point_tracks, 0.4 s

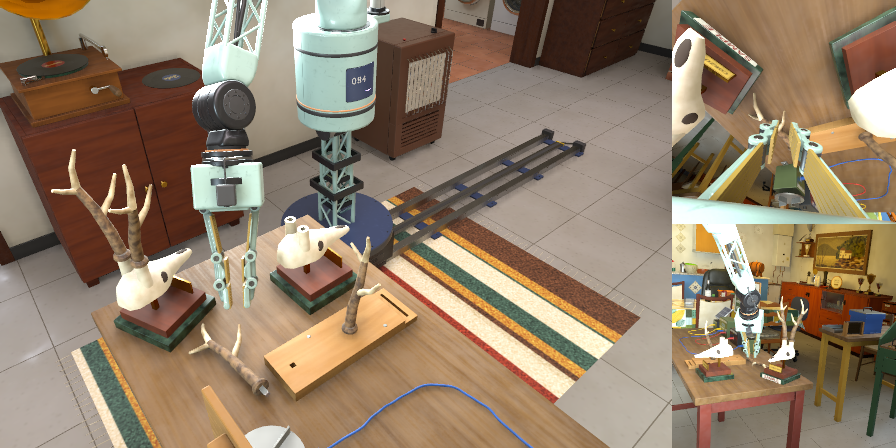R -183 130 915, 4 99 14, 99 -5 9, 22. Camera 746, -1 -80 -60
0: (231.6, 228.9, 0.898)
1: (224.7, 293.7, 0.913)
2: (247.7, 292.2, 0.917)

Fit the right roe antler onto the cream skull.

0: (234.7, 244.0, 0.907)
1: (226.0, 307.7, 0.922)
2: (248.6, 307.3, 0.922)
